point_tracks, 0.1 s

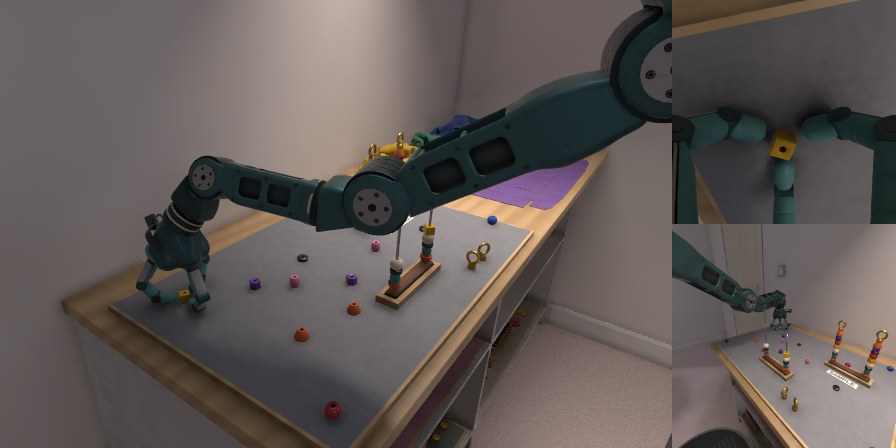R -263 134 844, -4 86 50, 97 -8 21, 35, tips 0 -26 137, 22 13 137, -22 13 136. Base. Camera 510, 2 -90 -44
0: (176.3, 242.0, 0.784)
1: (169.0, 301.5, 0.838)
2: (201.3, 297.8, 0.850)
3: (0.000, -0.026, 0.137)
4: (0.022, 0.013, 0.137)
5: (-0.022, 0.013, 0.136)
base: (0.000, 0.000, 0.000)

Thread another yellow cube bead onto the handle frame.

0: (176.1, 242.4, 0.785)
1: (171.3, 301.5, 0.840)
2: (198.5, 298.4, 0.850)
3: (0.000, -0.020, 0.137)
4: (0.017, 0.010, 0.137)
5: (-0.018, 0.011, 0.137)
